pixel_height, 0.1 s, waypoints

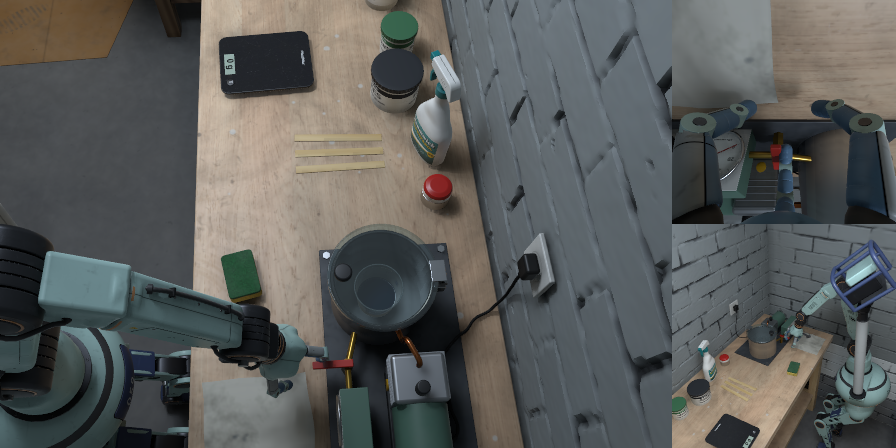R -53 1106 212, 26 96 2, 42 -13 90, 69, tips 0 -43 147, 37 22 146, -35 23 146. Camera 1166, 1 91 41, 100 -2 0

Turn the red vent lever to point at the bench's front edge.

R297363060500500500498t500500500i500500500m501495500
